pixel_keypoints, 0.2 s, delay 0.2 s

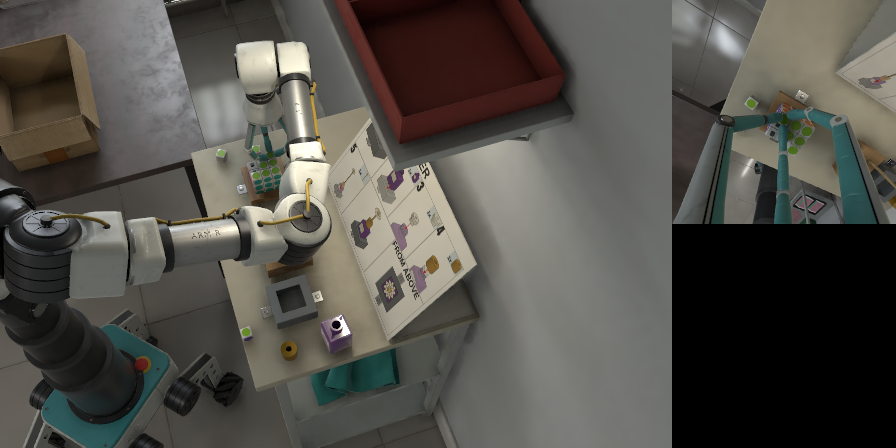R -147 -160 1586, 1 48 88, 31 83 -46, 12, tips 0 -9 198, 12 5 199, -14 6 199. Camera 1389, -1 -49 -87

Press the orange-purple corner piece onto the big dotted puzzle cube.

R428343499431381500436401498t500492501i502503500m500502500
